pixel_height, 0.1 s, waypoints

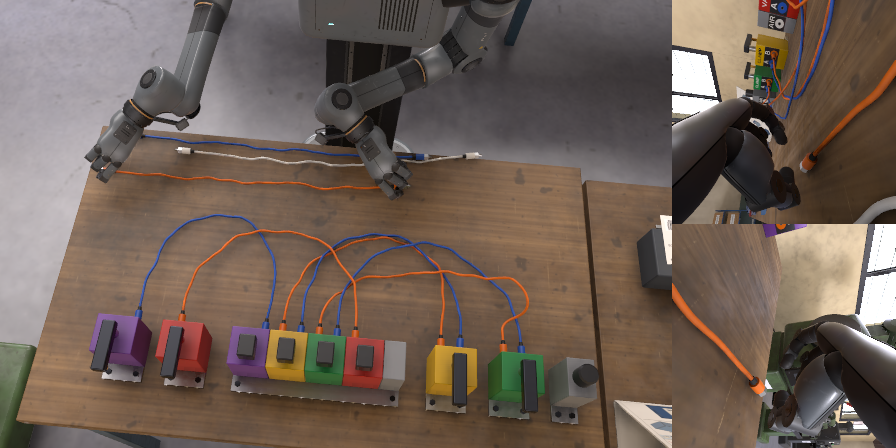R -481 1194 700, -68 73 -2, -22 -23 -95, 15, tips 17 24 107, 26 69 109, 6 44 75, -13 40 67. L 169 1196 668, 69 72 -2, -21 22 95, 16, tips 17 -24 108, 26 -69 109, 6 -44 75, -13 -40 66. Base. Camera 1234, 2 90 43, 100 -2 0

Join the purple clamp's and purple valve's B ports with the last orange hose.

R102165035500501500501t500500500i500500500m500500500r500500500 L400181033501499500501t499500500i500499500m500500499r500500500 B500500500
